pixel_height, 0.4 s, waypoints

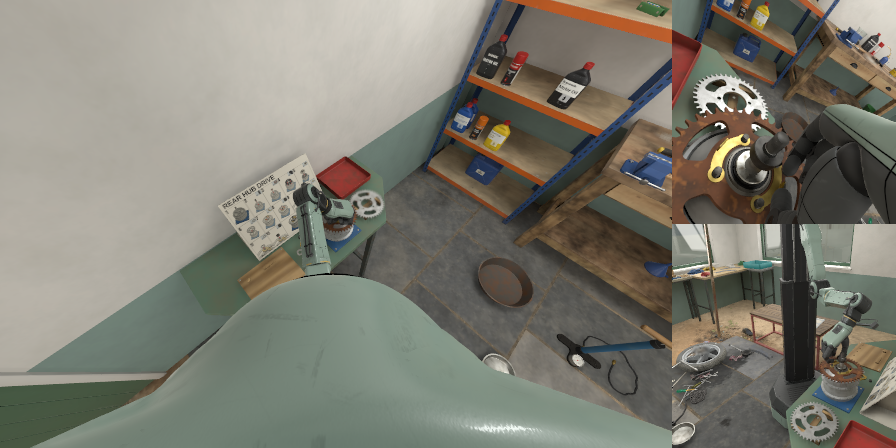R 16 829 531, 0 100 0, 96 0 29, 8, tips 22 37 129, 24 75 131, 8 53 90, -14 49 80. Base. Head -3 58. Camera 973, 0 85 53, 100 0 0

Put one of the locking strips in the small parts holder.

R339220143500499500496t500503500i501497500m500499500r500500499 B500500500
